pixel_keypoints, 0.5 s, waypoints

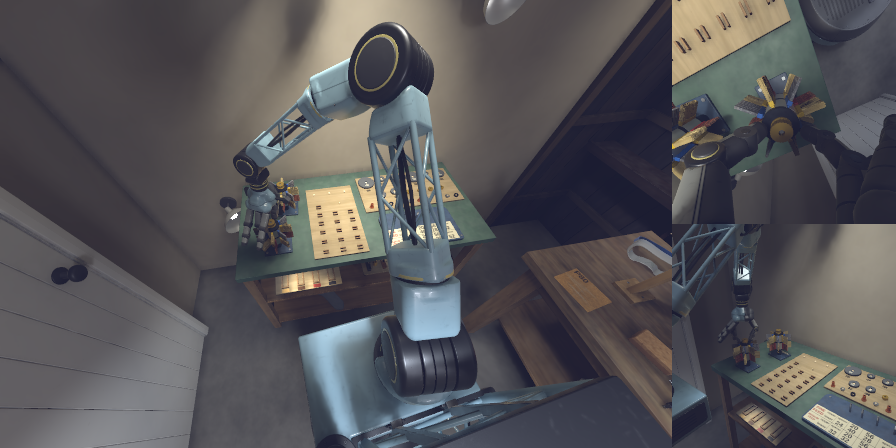R -255 -10 929, -2 65 76, -31 72 -62, 44, tips 0 -35 176, 30 125 157, 0 33 178, -30 123 158. Camera 904, 0 -62 -79

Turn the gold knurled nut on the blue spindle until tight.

R426461500431488495436501506t500500500i500499500m500500500r500503498
